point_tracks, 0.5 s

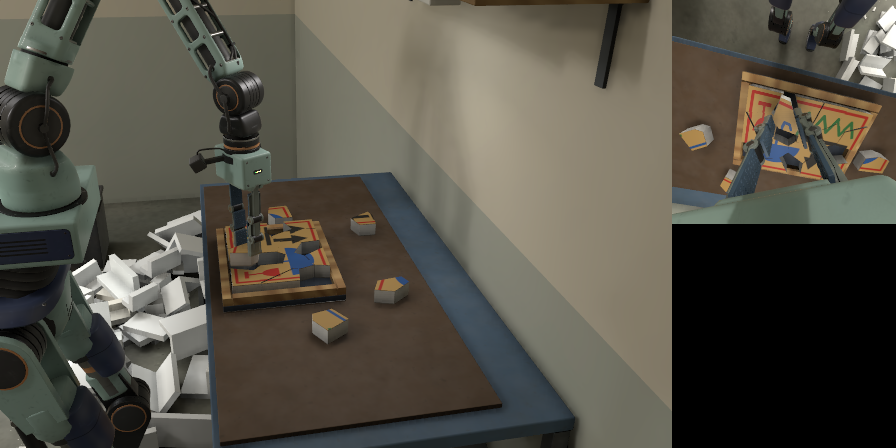R -167 30 1240, -1 90 44, -65 -34 68, 35. Base. Camera 683, 1 -90 -44
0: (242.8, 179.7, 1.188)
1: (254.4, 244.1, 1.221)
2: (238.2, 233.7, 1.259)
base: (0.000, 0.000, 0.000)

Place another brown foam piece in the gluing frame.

0: (242.6, 181.8, 1.194)
1: (254.5, 245.4, 1.229)
2: (238.8, 235.9, 1.264)
